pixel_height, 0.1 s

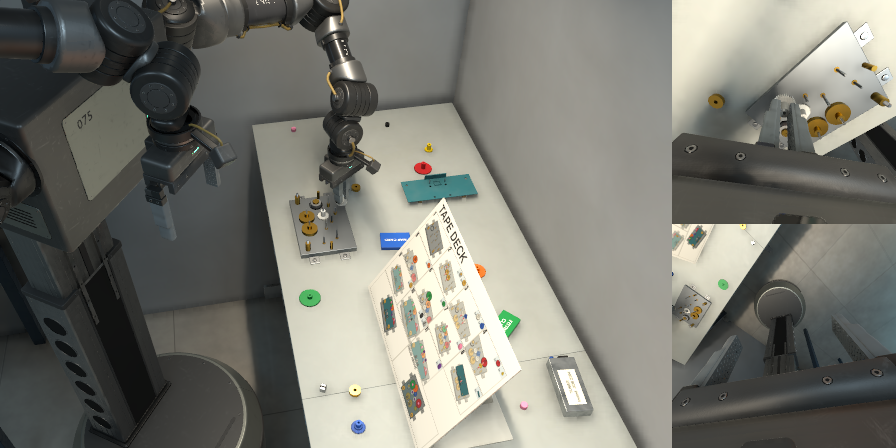R -202 677 695, 0 100 0, -40 0 -92, 110. L 25 1150 1212, 0 100 0, -69 0 -72, 10. Base. Camera 1231, 1 72 70, 100 -1 0

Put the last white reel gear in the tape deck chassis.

R190203554 L329205082500500500490 B500500500
